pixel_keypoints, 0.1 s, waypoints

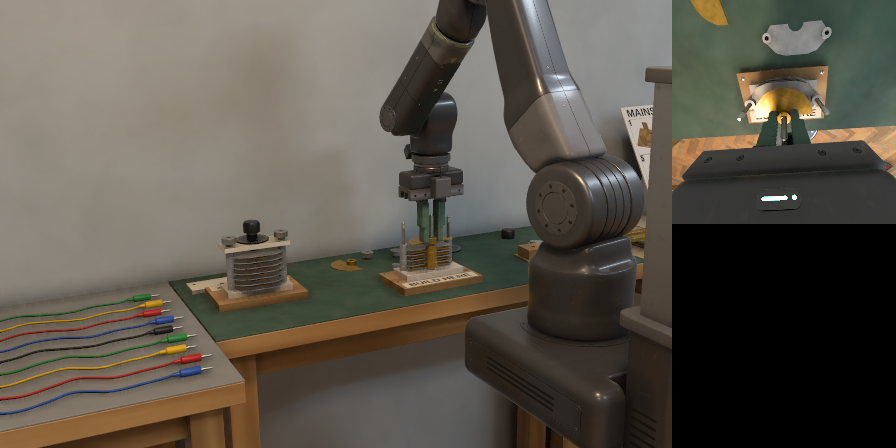R 176 20 1531, 3 97 24, 91 -12 39, 18. Base. Camera 494, -3 -97 -25

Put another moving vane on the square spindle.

R593424501589520504598518499 B501500500
